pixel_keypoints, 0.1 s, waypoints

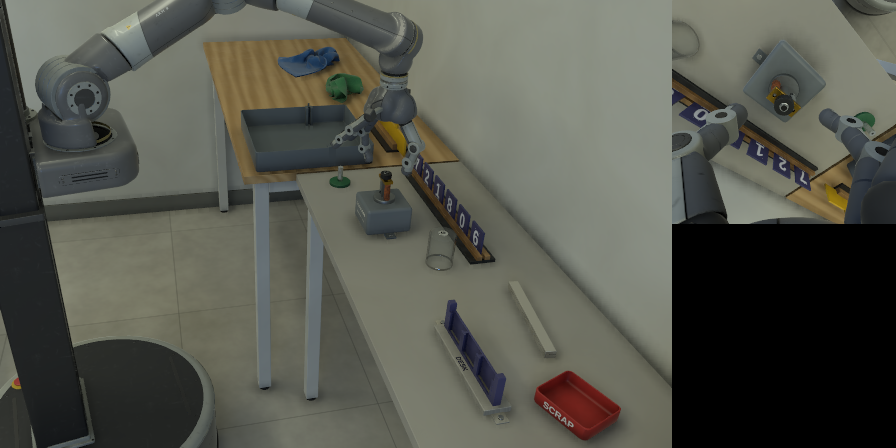R 116 -146 1546, -4 86 51, -80 -33 50, 80, tips 0 -53 176, 30 125 157, 0 50 178, -30 125 157. Base. Camera 829, 4 -86 -51

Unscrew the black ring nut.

R554331501566414502534396501t500508494m500492493
